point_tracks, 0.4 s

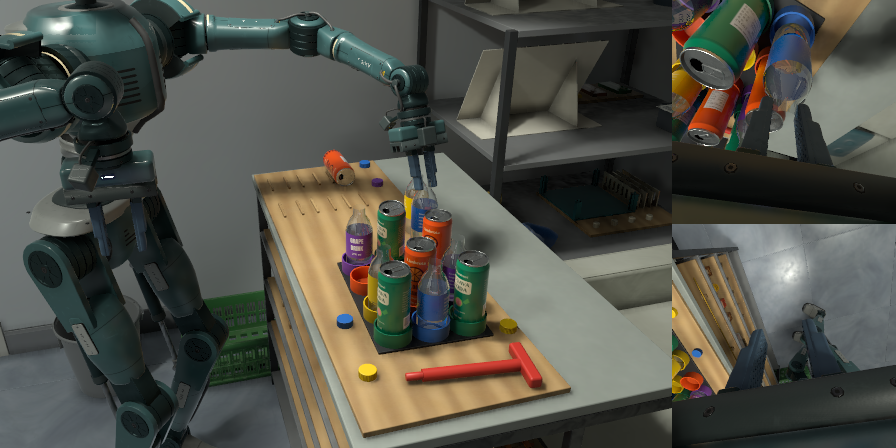R -286 25 892, 2 89 46, -97 12 -19, 36. L 184 -85 1367, 18 97 16, 89 -23 40, 23. Base. Camera 763, -2 -89 -46
0: (106.2, 158.7, 0.837)
1: (143.9, 239.1, 0.898)
2: (100.5, 244.5, 0.887)
10: (415.1, 123.9, 1.348)
11: (433.0, 179.7, 1.376)
12: (415.6, 183.9, 1.359)
base: (0.000, 0.000, 0.000)

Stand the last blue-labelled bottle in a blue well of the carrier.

0: (106.2, 158.8, 0.837)
1: (143.9, 239.1, 0.898)
2: (100.5, 244.6, 0.887)
10: (414.2, 142.8, 1.367)
11: (431.4, 197.6, 1.394)
12: (415.4, 201.7, 1.378)
